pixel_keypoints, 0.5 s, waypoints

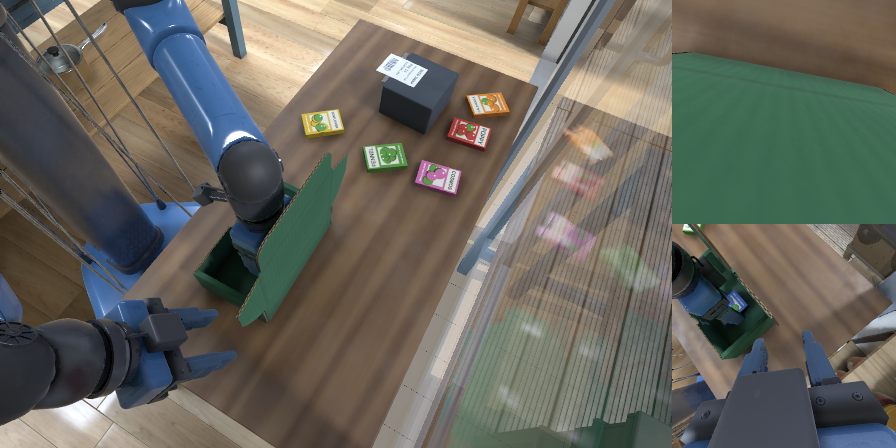R -150 140 517, 49 12 87, 49 78 -38, 46. L -110 46 714, -3 49 87, -48 76 -44, 68. Base. Camera 668, 3 -48 -88

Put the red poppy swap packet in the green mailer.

R286690501367635500387707500 L423402411423510419454446423 B500500501
